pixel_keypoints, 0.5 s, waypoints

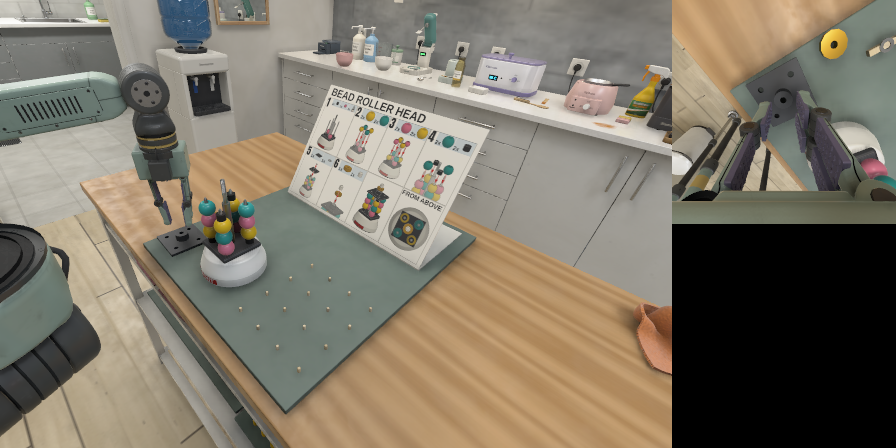R -326 -20 682, -5 82 57, 96 -11 25, 28. Base. Camera 470, 6 -82 -57

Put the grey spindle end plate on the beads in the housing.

R331432536330510530360505534 B500500500
